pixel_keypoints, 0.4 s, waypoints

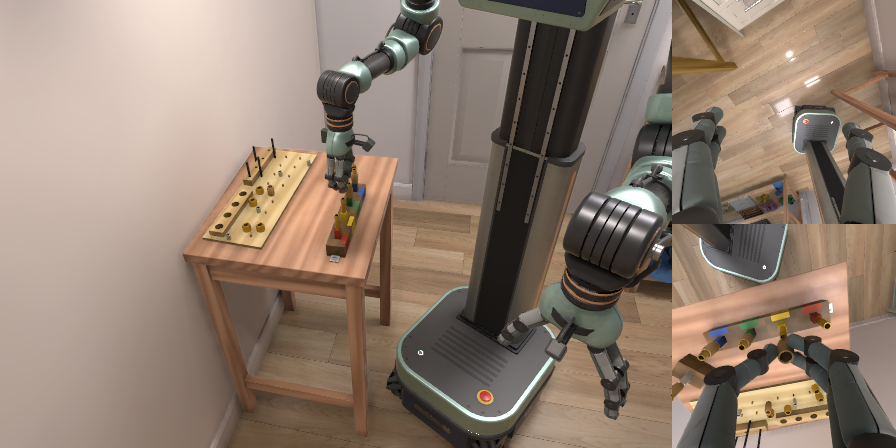R 15 -101 1194, 4 79 62, -43 57 -70, 10, tips 0 -15 146, 12 11 147, -12 14 148. L 291 188 651, 6 76 65, -72 -42 56, 126, tips 0 75 145, 12 -74 147, -12 -74 147. Base. Camera 850, -6 -76 -65

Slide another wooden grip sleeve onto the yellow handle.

R506382509508442507505449513t500504499i500497498m500495498 L743623500 B500500500
